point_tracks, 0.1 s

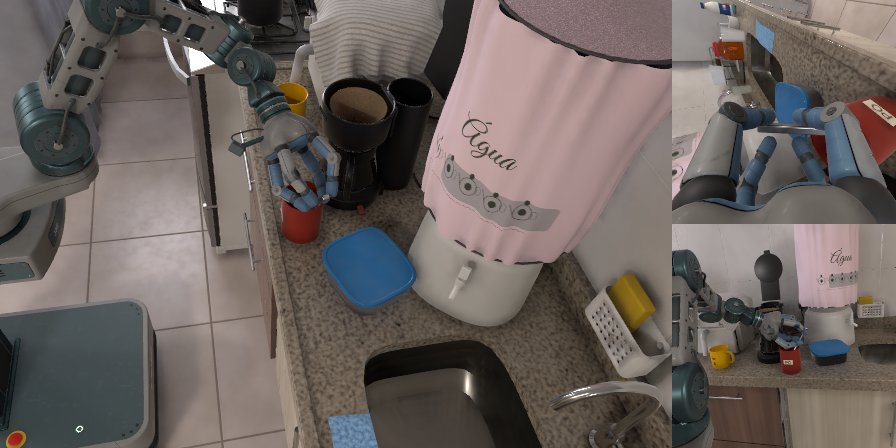R -35 -51 1027, 45 89 -3, 33 -13 94, 39, tips 0 -29 158, 29 0 157, 0 29 157, -28 0 157. Camera 1803, 10 -63 -77
0: (285.8, 136.0, 1.031)
1: (309.7, 196.0, 1.000)
2: (321.3, 193.3, 1.055)
3: (0.000, -0.029, 0.158)
4: (0.029, 0.000, 0.157)
5: (0.000, 0.029, 0.157)
6: (-0.028, 0.000, 0.157)

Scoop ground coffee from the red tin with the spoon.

0: (286.8, 136.2, 1.031)
1: (309.7, 196.6, 0.999)
2: (321.6, 194.0, 1.054)
5: (0.000, 0.029, 0.158)
6: (-0.029, 0.000, 0.157)
